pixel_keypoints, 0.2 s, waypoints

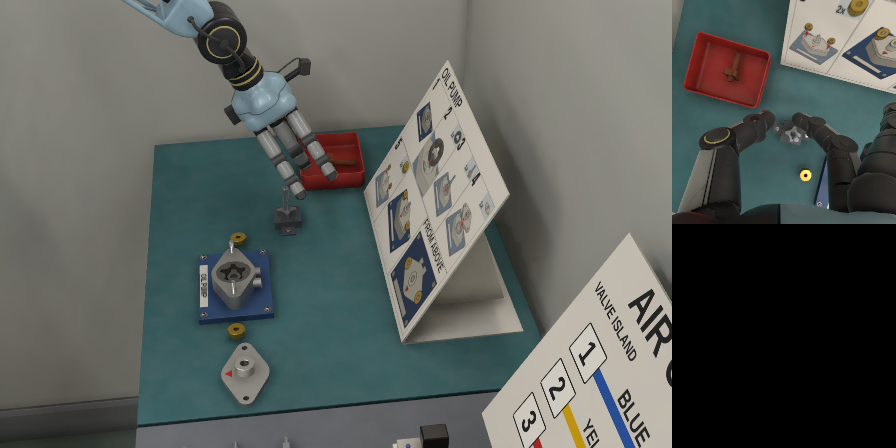R -66 -125 1836, 45 66 60, 30 53 -80, 21, tips 0 -24 175, 30 125 157, 0 21 178, -30 125 157. Camera 1091, -3 -81 -58

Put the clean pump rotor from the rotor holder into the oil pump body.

R414339486446402488453420486t500500500i500499501m500500500r500500500
